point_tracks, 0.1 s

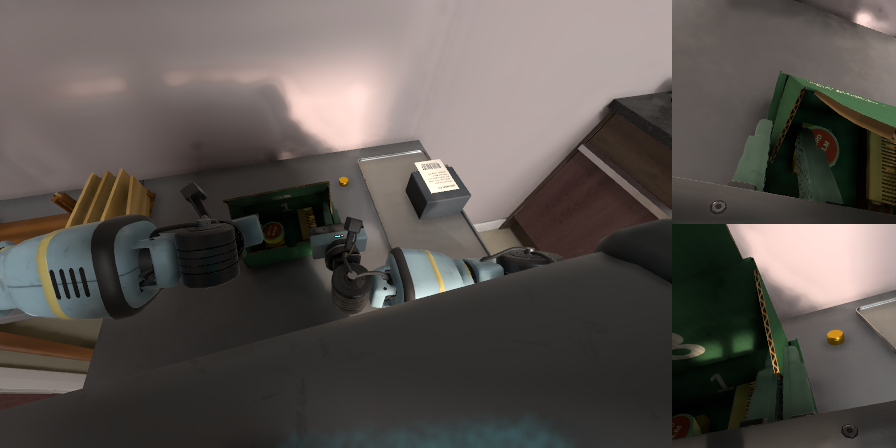R -16 -37 578, -20 -72 66, 98 -15 14, 2. L -205 4 528, -19 -17 97, 96 -26 14, 22. Base. Head -14 56. Camera 1355, 0 -57 -83
0: (339.1, 248.1, 0.499)
1: (323.2, 207.7, 0.577)
2: (332.6, 206.4, 0.580)
10: (224.2, 237.7, 0.412)
11: (248.0, 222.2, 0.531)
12: (227.8, 227.4, 0.525)
base: (0.000, 0.000, 0.000)
head: (-0.251, 0.970)

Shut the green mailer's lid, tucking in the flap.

0: (339.1, 248.6, 0.500)
1: (323.8, 208.8, 0.580)
2: (332.2, 207.6, 0.582)
10: (222.3, 240.9, 0.396)
11: (246.9, 224.7, 0.516)
12: (226.0, 230.0, 0.509)
